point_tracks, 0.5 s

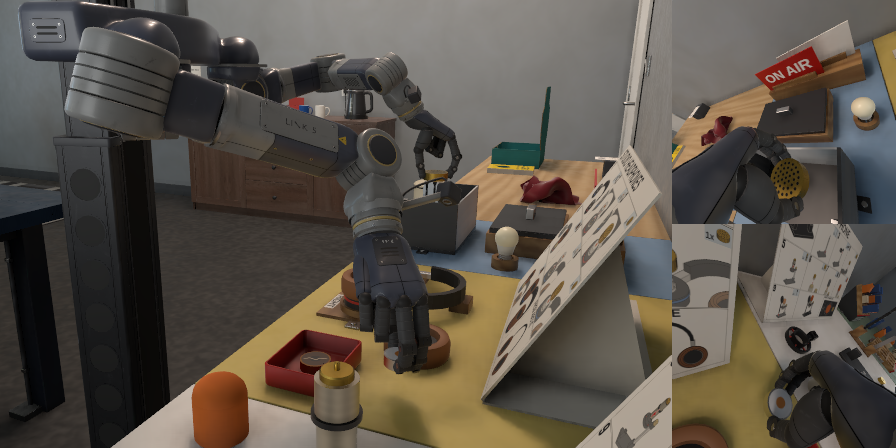R 76 150 664, 0 97 25, 19 25 -95, 32, tips 15 22 124, 25 69 125, 6 70 125, -10 40 60, -21 39 54. L 218 -114 1242, -1 97 26, -98 5 -19, 44, tips 16 -17 124, 24 -76 125, 7 -77 125, -10 -43 56, -22 -42 51. Base. Camera 373, 1 -97 -26
0: (402.9, 253.3, 0.633)
1: (393.2, 341.1, 0.689)
2: (406.7, 361.9, 0.639)
3: (0.015, 0.022, 0.124)
4: (0.025, 0.069, 0.125)
5: (0.006, 0.070, 0.125)
6: (-0.010, 0.040, 0.060)
7: (-0.021, 0.039, 0.054)
10: (437.5, 115.3, 1.212)
11: (420.6, 171.4, 1.236)
12: (448.4, 170.5, 1.249)
13: (0.016, -0.017, 0.124)
14: (0.024, -0.076, 0.125)
15: (0.007, -0.077, 0.125)
16: (-0.010, -0.043, 0.056)
17: (-0.022, -0.042, 0.051)
base: (0.000, 0.000, 0.000)

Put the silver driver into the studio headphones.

0: (402.6, 195.9, 0.711)
1: (393.2, 281.0, 0.759)
2: (406.5, 290.7, 0.725)
3: (0.018, 0.048, 0.117)
4: (0.023, 0.055, 0.122)
5: (0.006, 0.057, 0.121)
6: (-0.010, 0.041, 0.057)
7: (-0.021, 0.041, 0.051)
10: (437.3, 115.7, 1.212)
11: (423.8, 171.6, 1.238)
12: (445.0, 171.0, 1.247)
13: (0.020, -0.059, 0.109)
14: (0.022, -0.055, 0.120)
15: (0.006, -0.055, 0.118)
16: (-0.011, -0.042, 0.056)
17: (-0.021, -0.042, 0.051)
